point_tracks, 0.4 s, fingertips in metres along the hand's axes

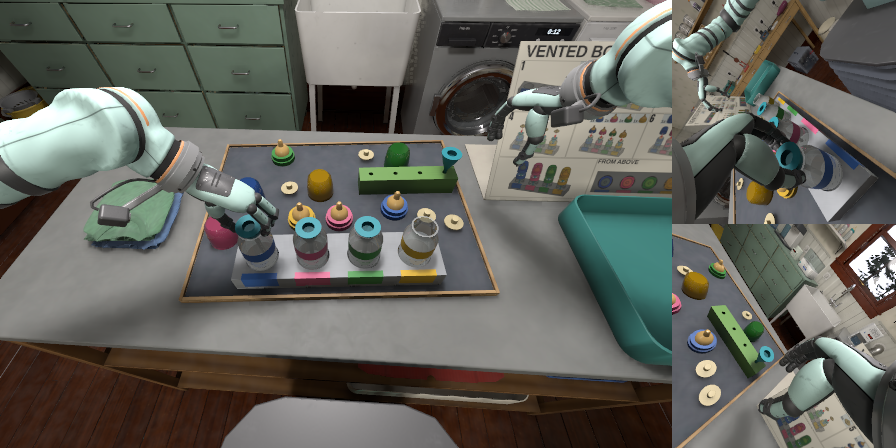R 274 -124 461, 0 60 80, -26 -77 58, 51, tips 13 8 105, 18 72 105, 3 72 105. L -131 6 437, 4 52 85, -100 -3 7, 33, tips 12 -15 105, 17 -62 105, 3 -59 103. Base. Head 3 45. Camera 493, -1 -59 -81
0: (550.8, 68.2, 0.365)
1: (520.2, 159.8, 0.441)
2: (493.3, 132.2, 0.482)
3 thumb: (0.013, 0.008, 0.105)
4 index: (0.018, 0.072, 0.105)
5 middle: (0.003, 0.072, 0.105)
10: (217.7, 174.0, 0.335)
11: (231.6, 226.2, 0.439)
12: (265.8, 227.3, 0.436)
13 thumb: (0.012, -0.015, 0.105)
14 index: (0.017, -0.062, 0.105)
15 middle: (0.003, -0.059, 0.103)
base: (0.000, 0.000, 0.000)
head: (0.060, 0.785)

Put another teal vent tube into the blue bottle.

0: (493.1, 66.9, 0.433)
1: (471.1, 147.1, 0.508)
2: (459.2, 122.0, 0.552)
3 thumb: (0.013, 0.006, 0.105)
4 index: (0.018, 0.073, 0.105)
5 middle: (0.003, 0.073, 0.106)
10: (208.9, 160.6, 0.324)
11: (217.0, 221.2, 0.425)
12: (264.4, 216.7, 0.427)
13 thumb: (0.013, -0.009, 0.105)
14 index: (0.017, -0.068, 0.105)
15 middle: (0.003, -0.072, 0.105)
